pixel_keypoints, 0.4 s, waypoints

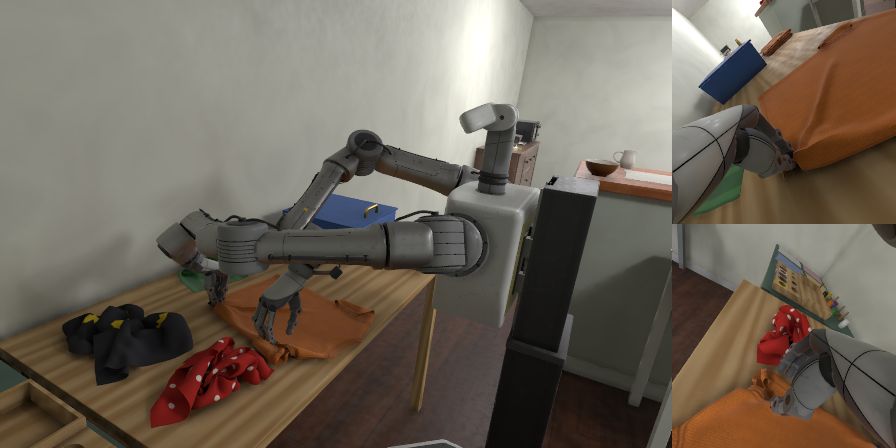R -134 262 1071, -7 95 31, -76 15 -63, 37, tips 14 23 134, 25 77 136, 6 77 135, -11 78 131. L -342 220 1288, -6 94 33, -65 21 -73, 0, tips 17 -43 135, 26 -56 136, 3 -54 135, -12 -51 132. Base. Camera 1426, 7 -95 -31

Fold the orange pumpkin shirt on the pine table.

R441600496448663494431673498t500502500i500499500m500500500r500499500 L380557501378615501384612501t506454474i492527486m503512493r500499500 B500500500
